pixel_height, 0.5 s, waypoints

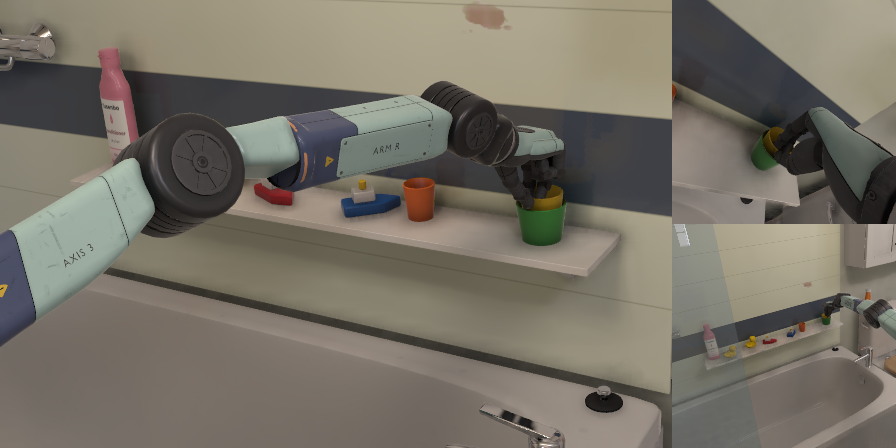R 213 539 1351, 21 94 25, 66 -33 68, 0, tips 15 39 124, 23 52 125, 7 54 125, -10 43 56, -22 42 51. Camera 612, -3 38 92, 100 9 0

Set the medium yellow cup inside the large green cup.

R530194072501500499513t500492500i500511500m500508500r500500501l500500500
